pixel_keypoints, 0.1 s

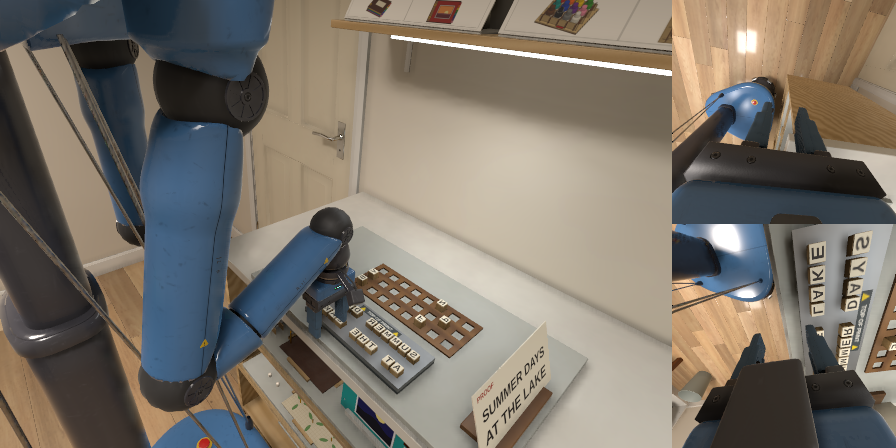R -16 200 788, -4 86 50, 74 -31 59, 60. L -469 -41 1180, -4 86 50, 75 -31 59, 34. Base. Camera 1502, 4 -86 -51

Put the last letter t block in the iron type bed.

R468567509452649509482623509 L341425500 B500500500
